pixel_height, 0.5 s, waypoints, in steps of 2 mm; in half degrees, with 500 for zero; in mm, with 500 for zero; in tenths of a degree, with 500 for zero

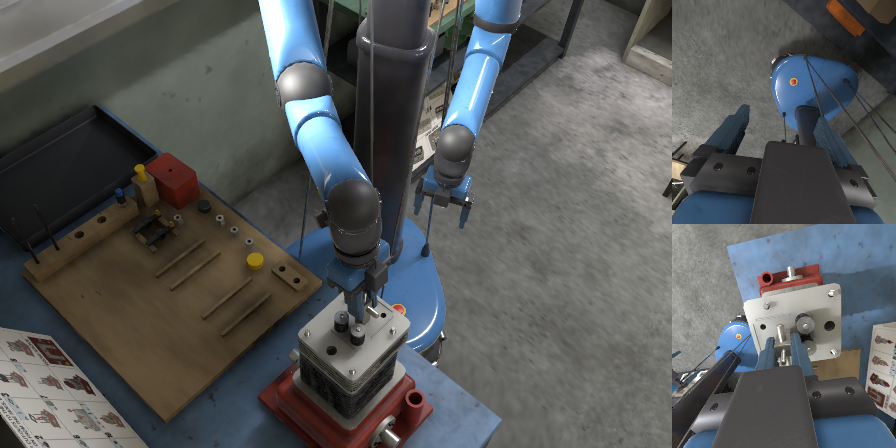R 62 952 601, 10 99 -10, -68 -1 -74, 22. L 260 1196 996, 0 100 0, -93 0 36, 94. Base. Camera 2040, 2 78 63, 100 -2 0

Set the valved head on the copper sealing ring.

R362303544499500501518 L439213422500500500500 B500500500
